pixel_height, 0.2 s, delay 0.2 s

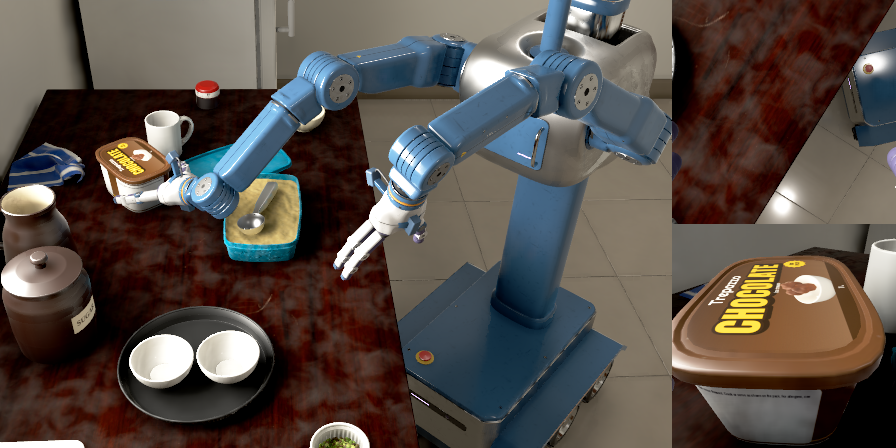R -366 967 1382, -69 34 64, 68 0 73, 126, tips 0 -81 142, 12 81 142, -12 80 144. L 103 816 989, -16 95 25, 84 -1 55, 126, tips 0 78 144, 12 -76 145, -12 -76 145. Camera 1020, 2 61 79, 100 -3 0

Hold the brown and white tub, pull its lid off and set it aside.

R144182042500500500500t500502501i500496502m500498502 L381251203t500500500i500500500m500500499
